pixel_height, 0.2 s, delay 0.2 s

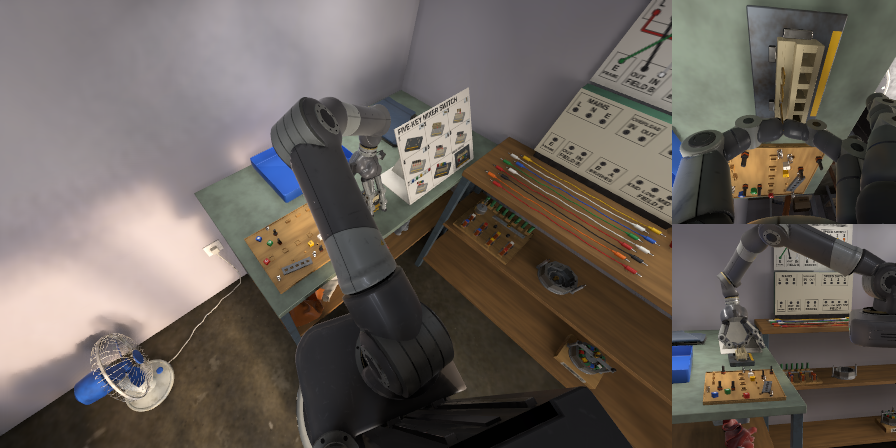R 85 760 649, -10 97 -21, 65 -10 -76, 0, tips 0 -13 157, 30 101 174, 0 8 160, -30 95 176. Camera 830, 0 82 57, 100 0 0

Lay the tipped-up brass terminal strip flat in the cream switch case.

R358195065500501500500t500503498i500498501m500493497r500500500
